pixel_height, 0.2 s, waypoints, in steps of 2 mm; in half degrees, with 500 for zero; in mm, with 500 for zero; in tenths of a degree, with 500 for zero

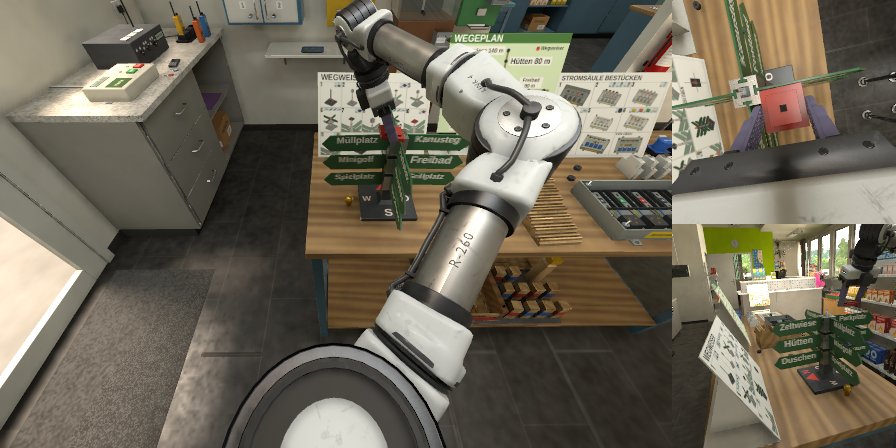R 130 335 582, 41 91 1, 3 0 -100, 55. Base. Camera 1463, 0 76 65, 100 0 0

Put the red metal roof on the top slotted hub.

R372111568501502486490 B500500500
